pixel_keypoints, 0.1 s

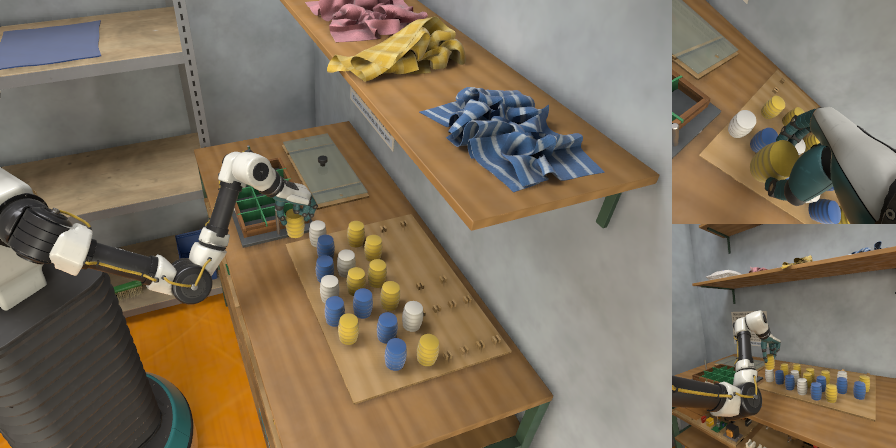R -107 -17 1452, 0 76 65, 91 -27 31, 44, tips 15 15 124, 24 74 125, 6 73 125, -10 42 56, -22 42 51. Base. Camera 1116, 0 -76 -65

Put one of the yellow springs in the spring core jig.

R449415525444475524459465524t501515498i499491499m500494498r500499501l501500500 B500500500
